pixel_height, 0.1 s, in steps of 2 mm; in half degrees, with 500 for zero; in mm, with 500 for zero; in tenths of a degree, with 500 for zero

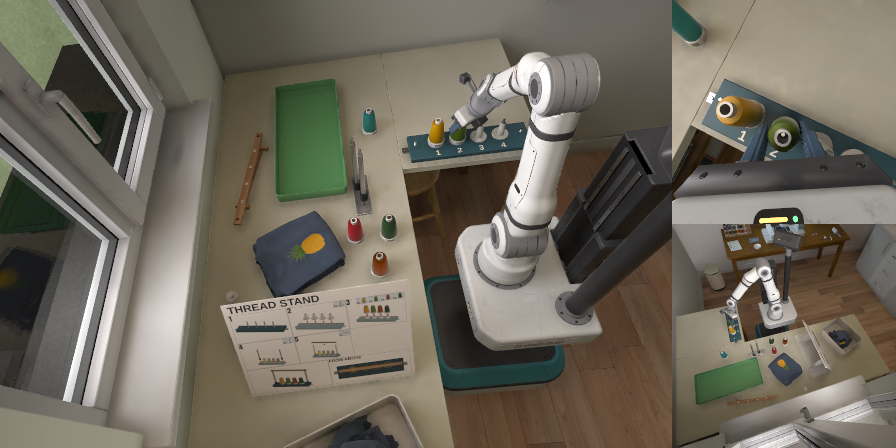R 272 1027 947, -23 91 34, 83 0 56, 43. Base. Camera 1907, -9 85 51, 99 11 0

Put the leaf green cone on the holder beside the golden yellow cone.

R458124440500500500523 B500500500
